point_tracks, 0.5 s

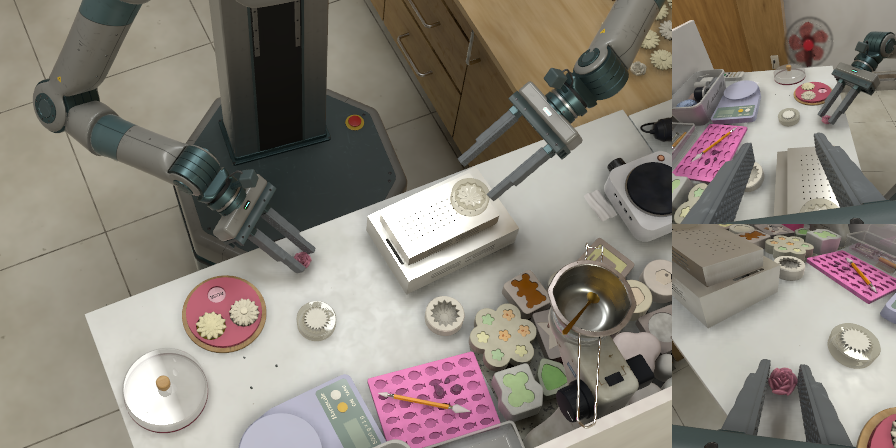R -63 61 1991, 71 60 37, -42 79 -45, 32. L 244 -81 1832, -74 65 18, -55 -74 40, 70. Base. Camera 2545, 2 -49 -87
0: (252.4, 217.0, 1.946)
1: (307.1, 244.9, 2.002)
2: (294.5, 267.8, 1.979)
10: (534.8, 127.5, 1.811)
11: (463.8, 155.6, 1.850)
12: (495.9, 194.1, 1.814)
base: (0.000, 0.000, 0.000)

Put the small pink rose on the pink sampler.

0: (221.2, 213.6, 1.893)
1: (277.0, 245.4, 1.947)
2: (264.1, 266.2, 1.926)
10: (534.9, 127.5, 1.811)
11: (463.9, 155.7, 1.850)
12: (496.0, 194.2, 1.814)
